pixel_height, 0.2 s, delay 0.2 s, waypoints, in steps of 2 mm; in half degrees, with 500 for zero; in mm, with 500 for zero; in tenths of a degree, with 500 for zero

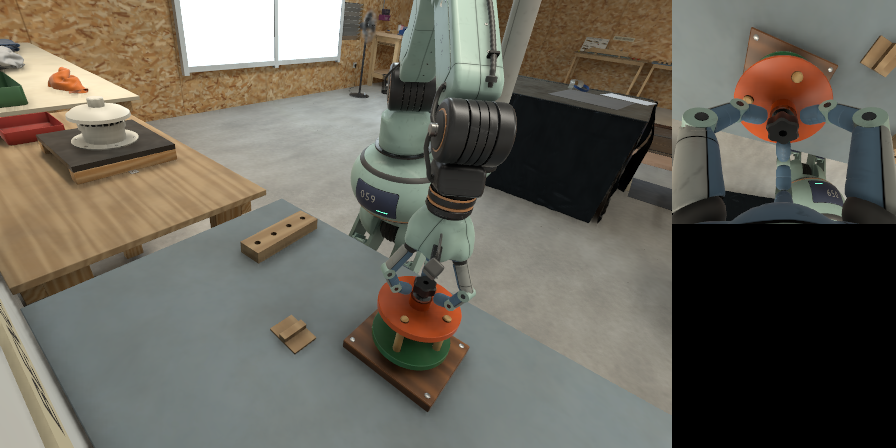R 167 368 393, 0 100 1, -64 0 77, 40, tips 0 -28 133, 24 14 132, -25 14 132. Base. Camera 1312, 5 55 84, 100 -9 0

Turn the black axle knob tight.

R422290472500406500499t500501499i500500500m500501500 B499500500
